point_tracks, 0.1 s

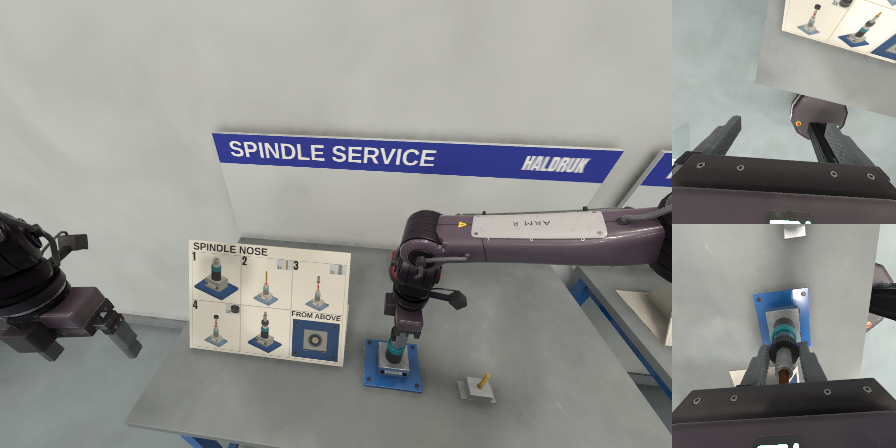R 144 243 600, 0 79 61, -15 60 -79, 37. L -372 192 407, 0 80 60, 100 -2 3, 110. Base. Camera 713, 0 -80 -61
0: (408.0, 297.7, 0.527)
1: (398.5, 319.7, 0.623)
2: (399.5, 343.1, 0.578)
10: (38.8, 300.0, 0.334)
11: (135.0, 347.4, 0.409)
12: (48.0, 350.3, 0.405)
base: (0.000, 0.000, 0.000)

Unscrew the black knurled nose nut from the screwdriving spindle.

0: (408.0, 297.5, 0.528)
1: (394.0, 321.9, 0.618)
2: (404.4, 340.5, 0.582)
10: (39.0, 300.1, 0.334)
11: (135.2, 347.4, 0.409)
12: (48.1, 350.3, 0.405)
